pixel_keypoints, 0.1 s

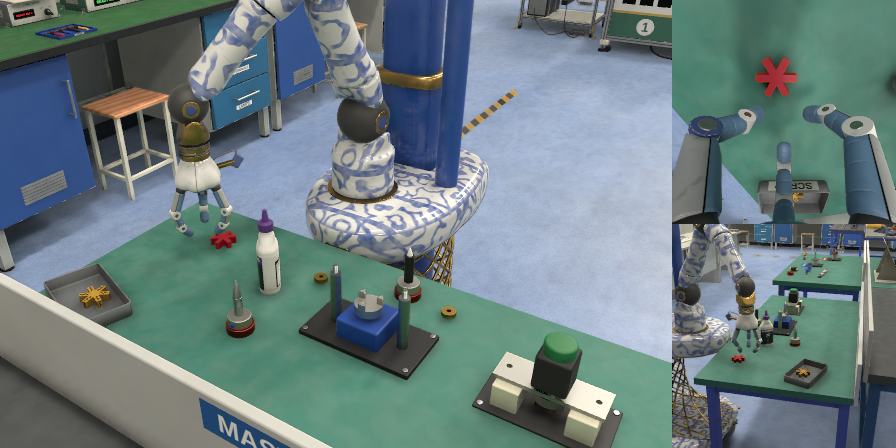R -267 1 1297, 1 87 49, 15 48 -86, 48, tips 0 -32 146, 28 16 147, -28 16 146. Base. Camera 715, -1 -86 -50

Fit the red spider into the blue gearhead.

R374413516381480515380504516t500499500i500500500m500500500 B500500500
